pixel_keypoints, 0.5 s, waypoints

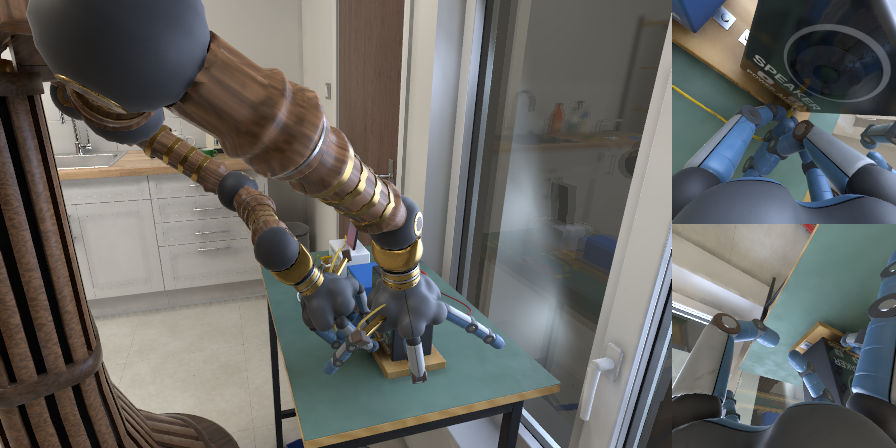R 136 243 736, 19 87 45, -2 -46 89, 25, tips 0 -22 163, 146 0 158, 0 22 163, -146 0 157. L 68 240 869, 63 69 36, 76 -64 -9, 0, tips 0 -33 117, 9 1 178, 0 6 154, -13 2 180. Base. Camera 1369, 0 -94 -33

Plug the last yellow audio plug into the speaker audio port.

R568625500578721497573688503t500500500i500500501m500500499r500500500 L498616503538664503531673503t500498502i486502491m499509492r517498490 B500500500
